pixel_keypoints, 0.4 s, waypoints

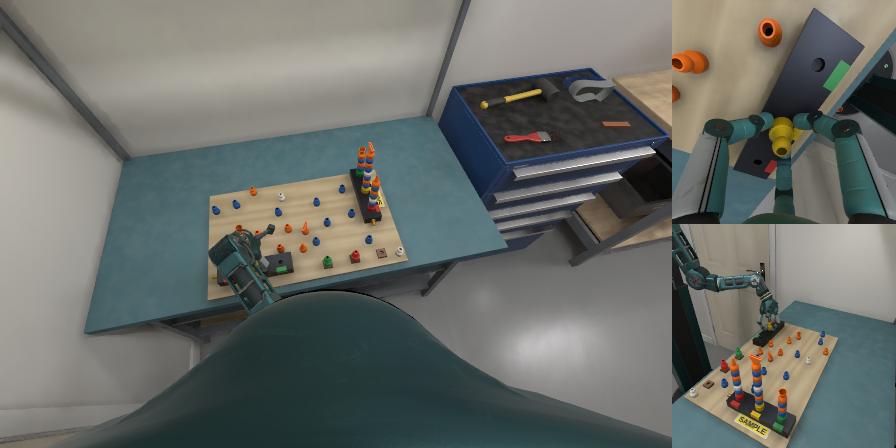R -250 128 867, 1 53 85, 18 83 -52, 27, tips 0 -23 152, 18 11 150, -18 10 150. Base. Camera 869, 0 -51 -86

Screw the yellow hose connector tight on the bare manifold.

R406534498415553496419567504t500504499i500500500m502499499 B500500500
